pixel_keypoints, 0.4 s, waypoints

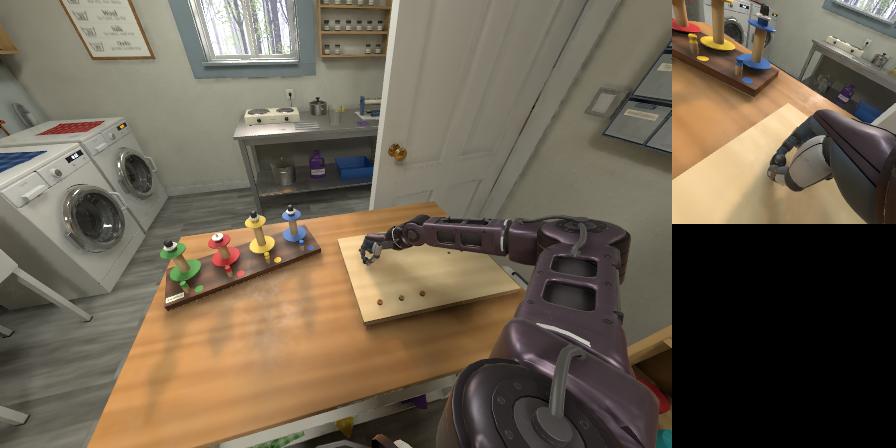R 92 107 681, -30 83 47, -47 -56 69, 6, tips 13 26 104, 13 52 105, 5 37 56, -9 34 51, -18 33 45. Base. Head -32 39. Camera 549, 0 -77 -63

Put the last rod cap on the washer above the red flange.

R537494483523547489521542480t501507498i501493498m500501498r500501498l500501499 B500500500 E500500
